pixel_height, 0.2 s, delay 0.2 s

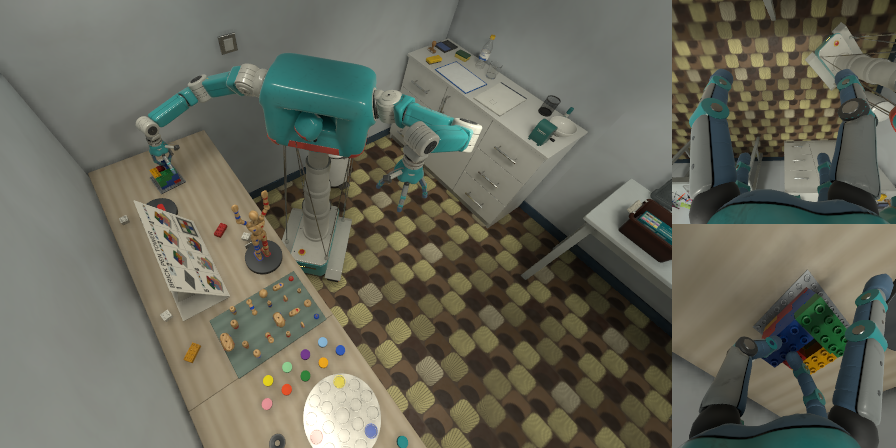R -730 1225 1103, 0 100 0, -76 0 -65, 12, tips 0 -13 124, 93 0 111, 0 13 123, -96 0 108. L 261 804 652, 0 100 0, -98 0 20, 126, tips 0 73 123, 73 0 123, 0 -73 123, -73 0 123. Base. Camera 1321, 6 84 54, 100 -7 0

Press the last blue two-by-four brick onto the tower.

R166164078500500500495t500507500i503500497m500501500r500500500 L402189515500500500500 B500500500
